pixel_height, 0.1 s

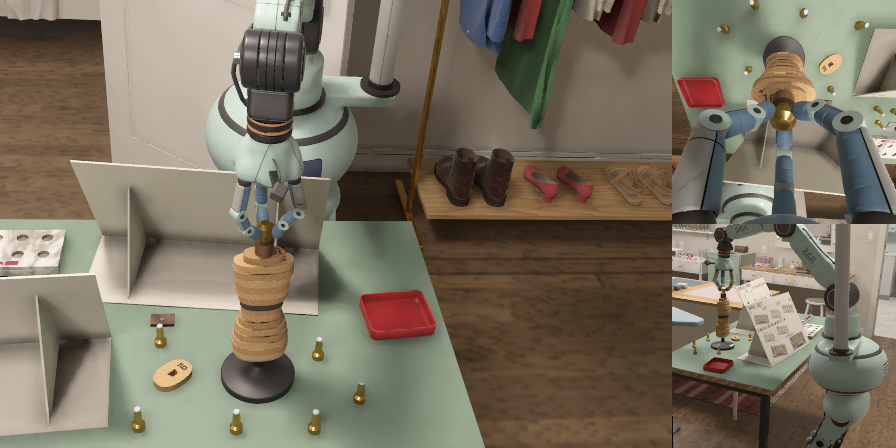R -37 687 935, 0 100 -1, -95 1 30, 20, tips 0 -18 146, 15 9 146, -15 9 146. Base. Camera 991, 5 58 81, 100 -9 0

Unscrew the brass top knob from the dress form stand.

R265224305499448500485t500520489i475486483m527485482
